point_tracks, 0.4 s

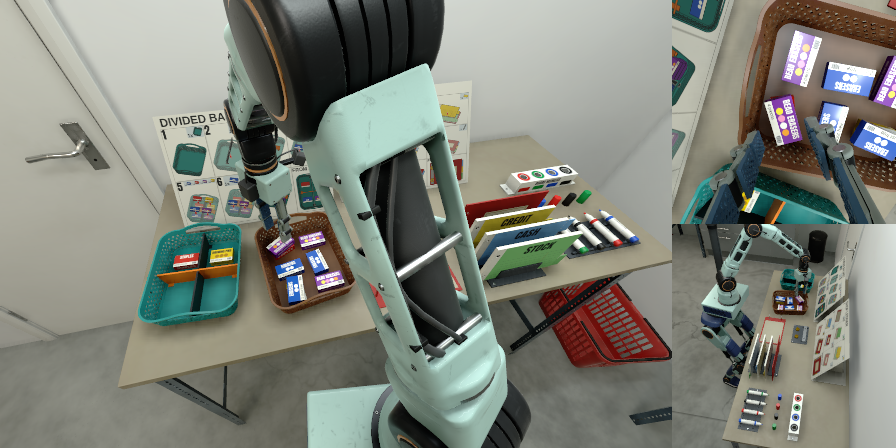R -142 8 683, 0 66 75, 76 48 -43, 49. Base. Camera 616, 0 -66 -75
0: (266.2, 188.7, 0.593)
1: (265.6, 219.6, 0.698)
2: (285.3, 233.8, 0.668)
base: (0.000, 0.000, 0.000)

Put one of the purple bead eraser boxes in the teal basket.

0: (268.9, 195.7, 0.610)
1: (267.9, 225.5, 0.713)
2: (286.4, 239.1, 0.685)
